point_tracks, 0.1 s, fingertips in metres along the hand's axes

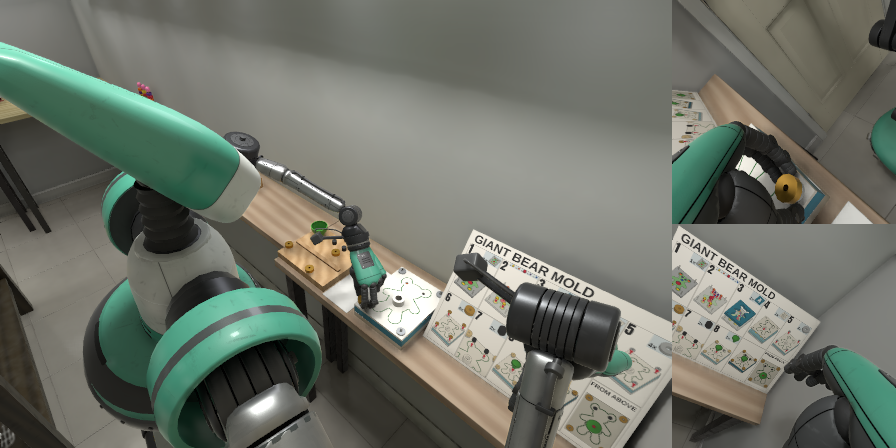R 263 190 466, 3 80 60, 83 -35 42, 96, tips 15 -12 123, 21 106 124, 4 106 125, -13 107 122, -28 104 102. L 69 194 977, 2 79 61, -40 -55 73, 26, tips 15 -26 124, 24 -67 125, 6 -68 125, -10 -43 56, -22 -42 51. Base. Camera 810, -3 -80 -60
0: (579.9, 312.4, 0.394)
1: (516.0, 401.0, 0.441)
2: (571.2, 352.0, 0.491)
3 thumb: (0.015, -0.012, 0.123)
4 index: (0.021, 0.106, 0.124)
5 middle: (0.004, 0.106, 0.125)
6 ring: (-0.013, 0.107, 0.122)
7 little: (-0.028, 0.104, 0.102)
10: (362.4, 263.7, 0.904)
11: (357.6, 290.9, 0.994)
12: (365.5, 303.3, 0.960)
13 thumb: (0.015, -0.026, 0.124)
14 index: (0.024, -0.067, 0.125)
15 middle: (0.006, -0.068, 0.125)
16 ring: (-0.010, -0.043, 0.056)
17 little: (-0.022, -0.042, 0.051)
base: (0.000, 0.000, 0.000)

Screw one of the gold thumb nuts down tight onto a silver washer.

0: (579.8, 312.7, 0.394)
1: (516.0, 401.2, 0.442)
2: (571.2, 352.2, 0.491)
10: (362.3, 263.3, 0.904)
11: (355.5, 292.1, 0.991)
12: (367.8, 301.7, 0.963)
14 index: (0.023, -0.066, 0.125)
15 middle: (0.006, -0.067, 0.125)
17 little: (-0.021, -0.041, 0.051)
